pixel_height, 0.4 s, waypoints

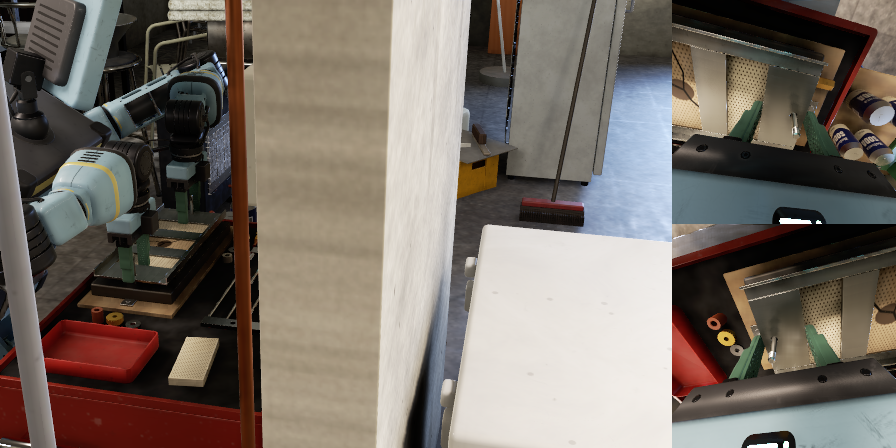R -359 737 1459, 0 100 0, 21 0 98, 59. L -302 736 1722, -1 100 -1, 22 1 98, 59. Base. Camera 798, 1 40 91, 100 -1 0

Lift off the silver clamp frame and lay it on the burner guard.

R135259076500500500486 L188204078500500500486 B500500500
